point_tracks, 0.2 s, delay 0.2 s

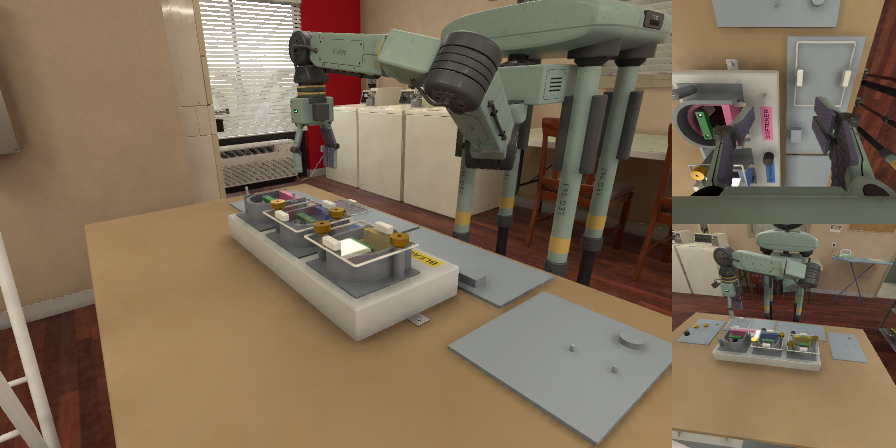R -50 -143 894, 3 94 34, 83 -21 52, 75. Base. Camera 309, -3 -94 -34
0: (311.3, 109.3, 0.853)
1: (296.0, 164.9, 0.870)
2: (330.4, 159.8, 0.919)
base: (0.000, 0.000, 0.000)

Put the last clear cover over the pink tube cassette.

0: (328.6, 130.0, 0.915)
1: (306.4, 183.3, 0.921)
2: (352.9, 174.4, 0.992)
